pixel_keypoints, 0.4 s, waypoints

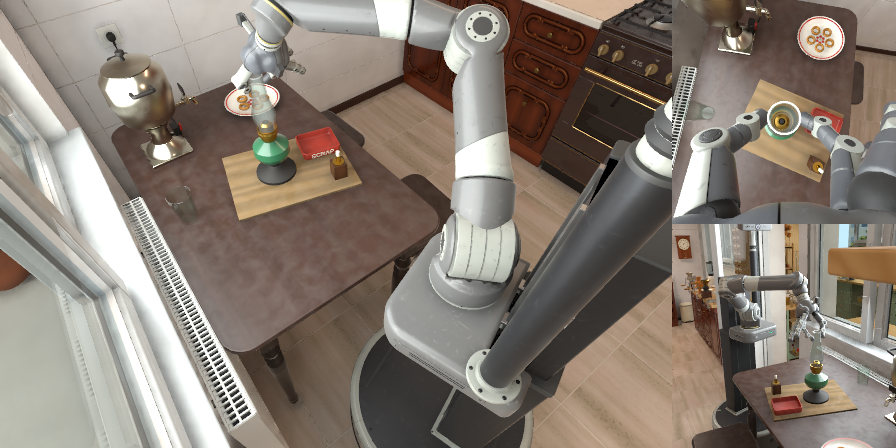R -209 -378 1043, -32 20 93, 75 -54 38, 38, tips 0 -32 176, 30 125 157, 0 29 178, -30 125 157. Base. Camera 1656, -5 -62 -78

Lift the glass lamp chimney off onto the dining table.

R428246499415291502427281495t500518494i500494506m500473490r500494506 B500500500
